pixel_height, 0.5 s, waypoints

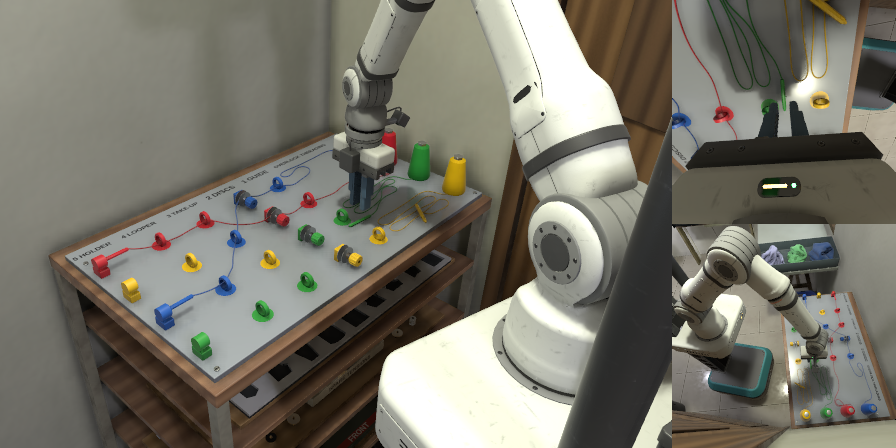R 60 597 993, -1 100 -1, 69 0 -72, 16. Base. Camera 649, 1 55 84, 100 -2 0

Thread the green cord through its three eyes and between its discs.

R372200037501501499499 B500500500
